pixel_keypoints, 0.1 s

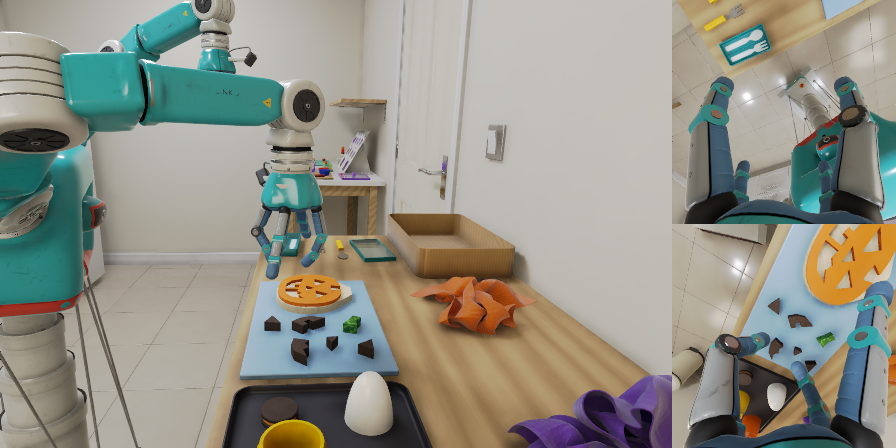R -64 49 632, -3 97 25, 99 6 -15, 36, tips 0 -29 123, 95 0 110, 0 20 124, -95 0 110. L -265 -256 972, -2 97 24, 42 22 -88, 126, tips 0 73 123, 73 0 123, 0 -73 123, -73 0 123. Base. Camera 332, 2 -97 -24

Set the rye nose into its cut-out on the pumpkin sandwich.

R468453489456572495480579481t500513500i502500499m500495500r498500499 L380245500 B500500500
